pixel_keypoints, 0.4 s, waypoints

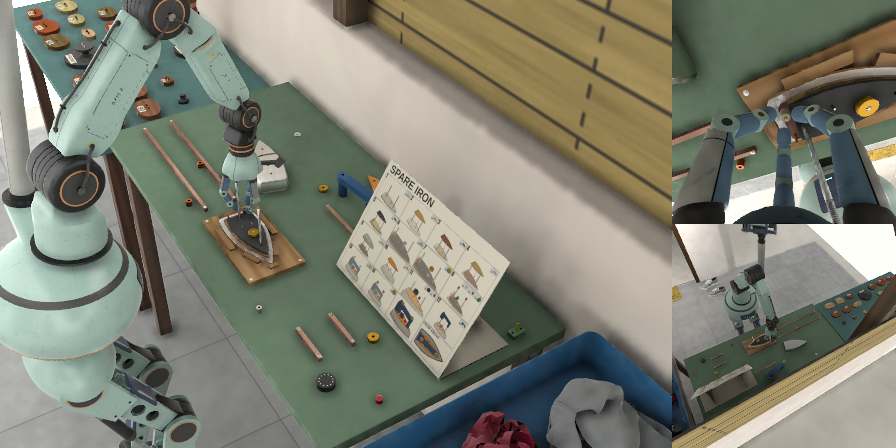R -224 -48 1953, -2 82 57, -36 53 -77, 22, tips 0 -18 147, 16 10 147, -17 10 147. Base. Camera 1246, 0 -78 -63

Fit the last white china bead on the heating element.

R403354461410415464401430460t500498500i501501500m499501500 B500500500
